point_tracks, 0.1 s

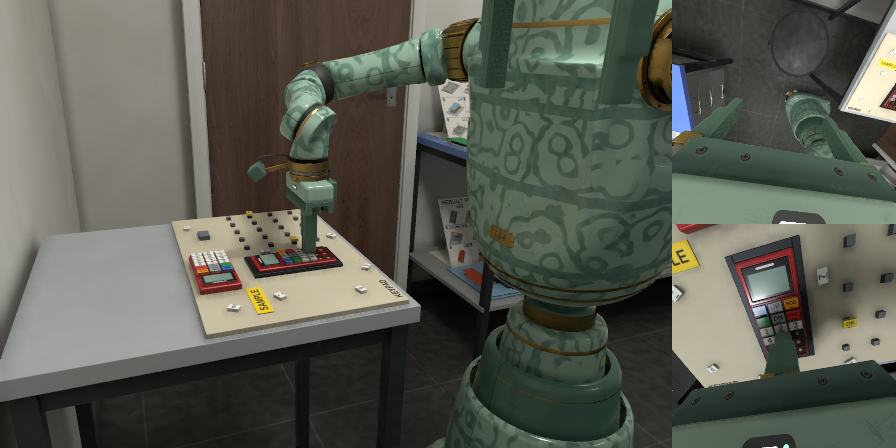R -47 37 913, -2 94 33, -37 -31 88, 0. L 151 -105 380, -2 94 33, -38 -31 87, 110. Base. Camera 372, 2 -95 -33
0: (307.8, 176.7, 0.873)
1: (309.7, 246.6, 0.904)
2: (305.9, 242.5, 0.922)
10: (573.2, -116.1, 0.341)
11: (488.5, 71.5, 0.437)
12: (622.7, 84.3, 0.324)
base: (0.000, 0.000, 0.000)

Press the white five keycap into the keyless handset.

0: (307.8, 183.4, 0.877)
1: (309.5, 252.8, 0.907)
2: (305.7, 248.6, 0.925)
10: (573.1, -116.1, 0.341)
11: (488.4, 71.4, 0.437)
12: (622.5, 84.2, 0.324)
